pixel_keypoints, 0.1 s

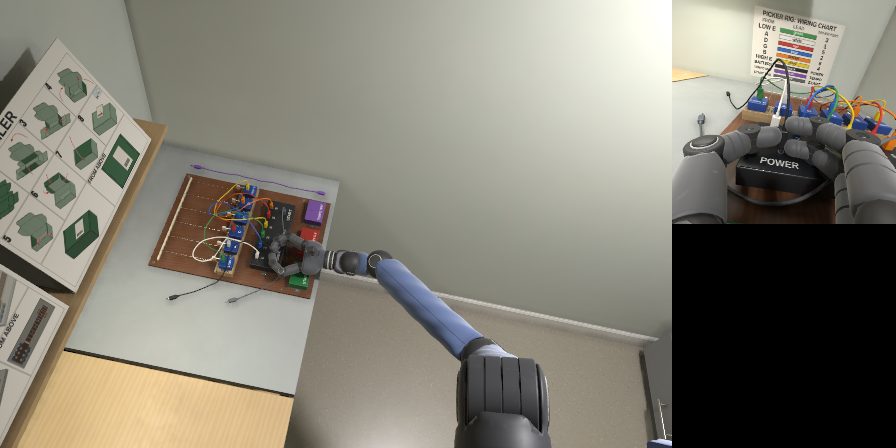R -209 90 1709, -99 -13 10, 16 -88 45, 3, tips 0 -15 159, 15 11 160, -15 11 161. Base. Camera 1557, 12 -54 -83

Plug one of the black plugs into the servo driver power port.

R471548502434544503435539501t500516490i500487493m500486492 B500500500
